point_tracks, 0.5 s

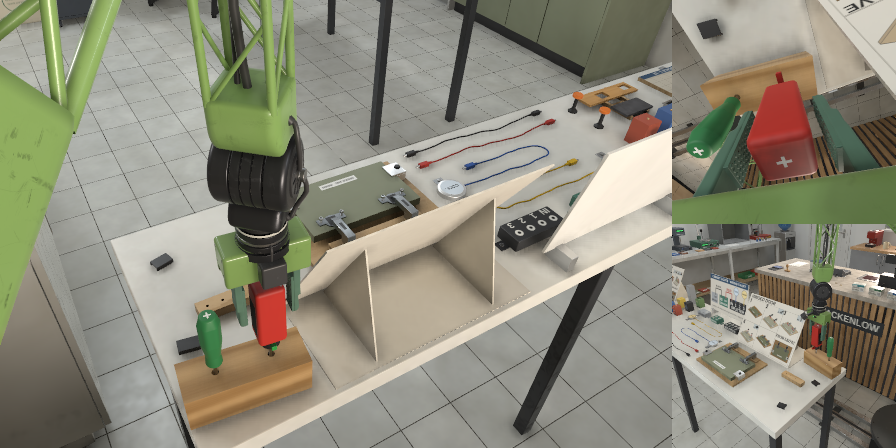R -94 120 782, -3 75 66, 92 -24 32, 62. Base. Camera 776, 3 -75 -66
0: (262.3, 247.0, 0.703)
1: (238.3, 318.5, 0.769)
2: (294.5, 301.4, 0.795)
base: (0.000, 0.000, 0.000)

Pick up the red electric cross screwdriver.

0: (262.2, 246.9, 0.703)
1: (249.6, 314.9, 0.774)
2: (283.8, 304.5, 0.790)
